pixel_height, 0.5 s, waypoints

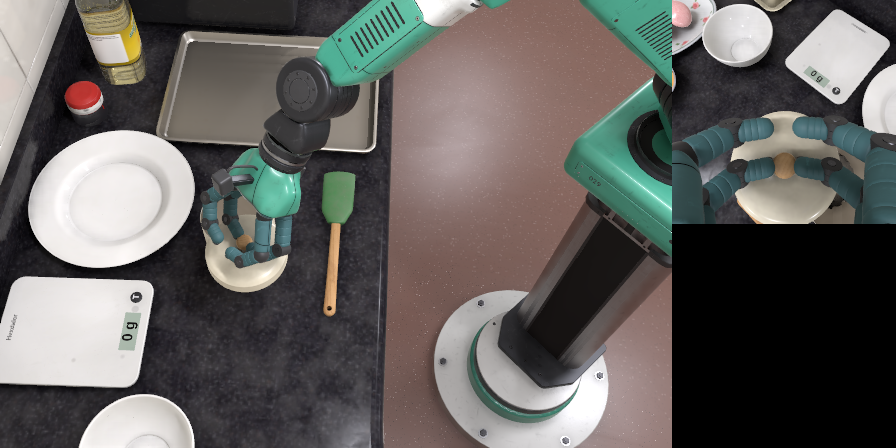R -122 801 434, -45 81 -37, -65 0 76, 13, tips 18 -15 130, 18 14 131, -18 15 131, -18 -15 131. Camera 1002, 1 86 51, 100 -2 0

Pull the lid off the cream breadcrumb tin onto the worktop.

R254330134500458500499t500500500i500500501m500493497r500507496
